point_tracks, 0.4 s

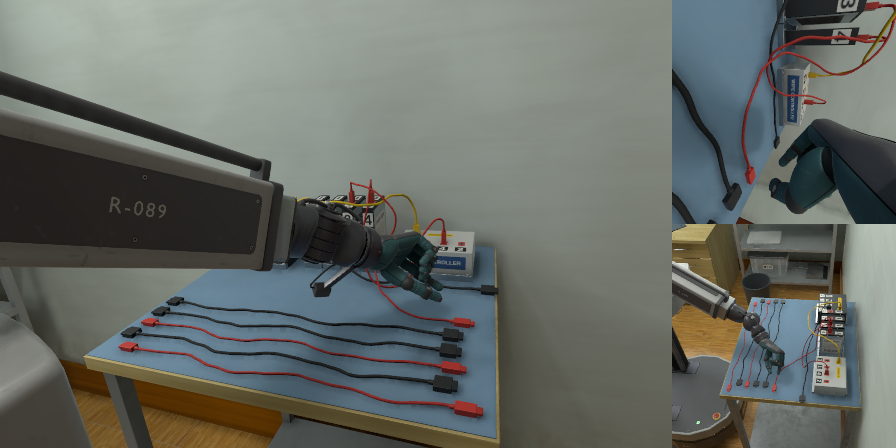R 163 108 658, 79 60 -8, 34 -33 88, 5, tips 15 31 122, 15 65 123, 6 36 87, -9 31 78, -18 32 70. Base. Camera 386, -9 -95 -31
0: (375.5, 244.5, 0.668)
1: (432.9, 292.2, 0.647)
2: (434.8, 285.0, 0.669)
3: (0.015, 0.031, 0.122)
4: (0.015, 0.065, 0.123)
5: (0.006, 0.036, 0.087)
6: (-0.009, 0.031, 0.078)
7: (-0.018, 0.032, 0.070)
base: (0.000, 0.000, 0.000)

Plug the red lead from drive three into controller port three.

0: (379.6, 253.3, 0.673)
1: (437.6, 300.1, 0.650)
2: (439.4, 292.8, 0.672)
3: (0.014, 0.030, 0.122)
7: (-0.018, 0.033, 0.071)
